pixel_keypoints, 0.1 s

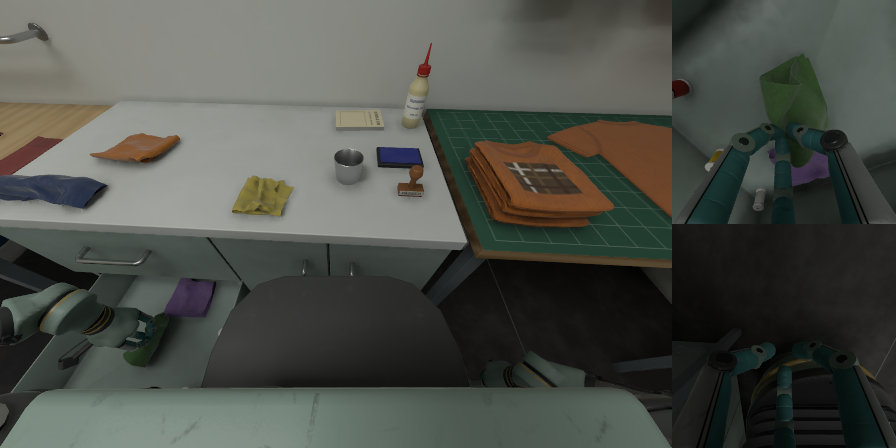R 418 457 637, 0 62 79, -50 68 -54, 24, tips 0 -20 147, 18 10 146, -17 10 147. L -518 304 610, 0 61 79, -100 -4 3, 0, tips 0 11 147, 6 -4 148, -5 -4 148. Base. Head 0 52. Camera 763, 0 -62 -79

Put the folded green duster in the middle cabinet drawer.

R670733500646727496644748503t500500500i501501500m500500500 L288651517314668514326668514t500481489i477514482m521514483 B500500500
